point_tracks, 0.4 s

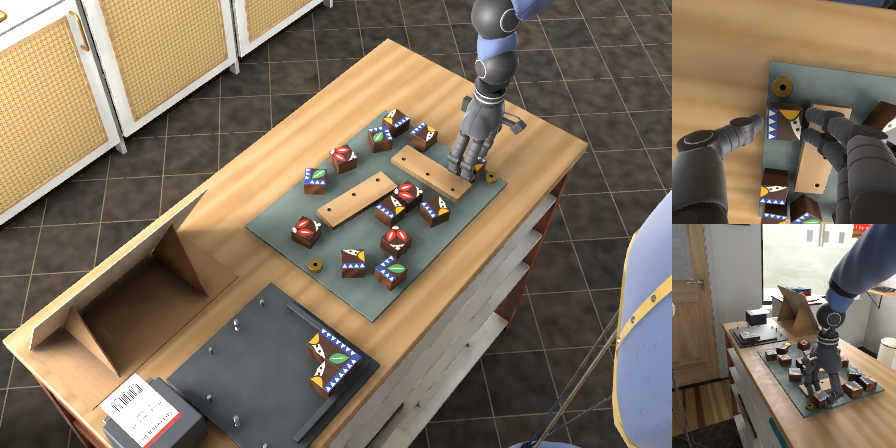R 295 -137 1553, -1 61 79, -61 62 -49, 53, tips 0 -38 176, 15 37 178, -15 37 178. Base. Camera 1189, 1 -61 -79
0: (482.3, 118.7, 1.458)
1: (481.3, 149.4, 1.571)
2: (463.6, 169.2, 1.535)
3: (0.000, -0.038, 0.176)
4: (0.015, 0.037, 0.178)
5: (-0.015, 0.037, 0.178)
base: (0.000, 0.000, 0.000)

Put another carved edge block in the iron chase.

0: (482.5, 118.6, 1.458)
1: (480.2, 150.8, 1.568)
2: (465.1, 167.6, 1.538)
3: (0.000, -0.033, 0.176)
4: (0.015, 0.032, 0.178)
5: (-0.015, 0.031, 0.178)
